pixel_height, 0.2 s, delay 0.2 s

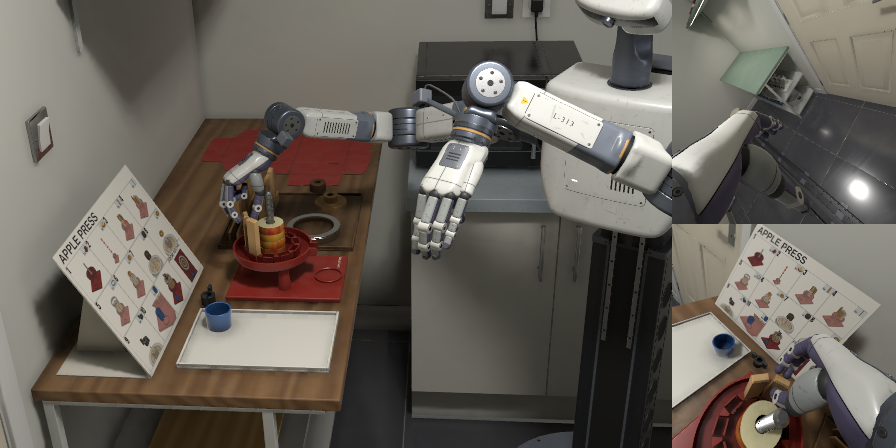R -232 884 1769, 3 97 -25, -97 -4 -24, 20, tips 15 29 124, 24 63 125, 7 64 125, -10 40 63, -22 39 59. L 131 642 1207, 0 100 0, 59 0 81, 96, tips 15 12 123, 21 -106 124, 4 -106 125, -13 -107 122, -28 -104 102. Base. Camera 1059, -2 46 89, 100 4 0

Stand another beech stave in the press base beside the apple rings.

R244200204500501500503t500500500i500502500m499502500r500500503l500500501 L440231417
